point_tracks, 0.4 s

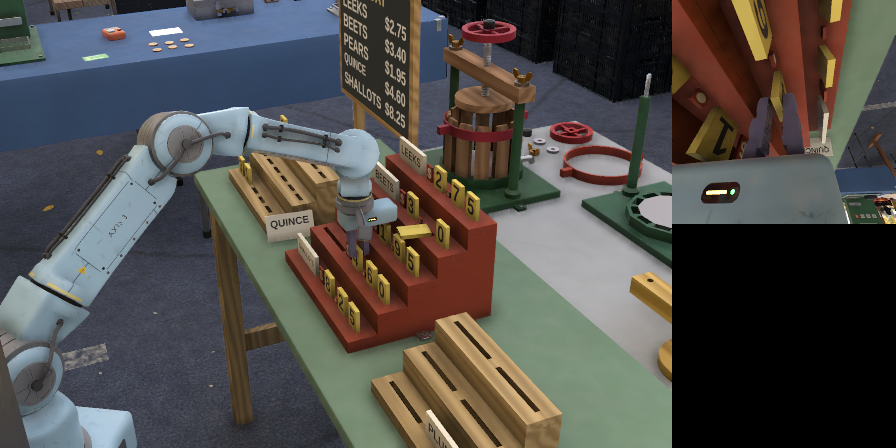R 36 48 1548, 2 88 48, -93 20 -32, 13. Base. Camera 893, -3 -88 -48
0: (353.5, 191.2, 1.490)
1: (362.5, 246.9, 1.553)
2: (346.0, 250.7, 1.543)
base: (0.000, 0.000, 0.000)

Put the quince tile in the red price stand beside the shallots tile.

0: (348.3, 170.5, 1.485)
1: (357.4, 227.2, 1.548)
2: (341.2, 231.2, 1.536)
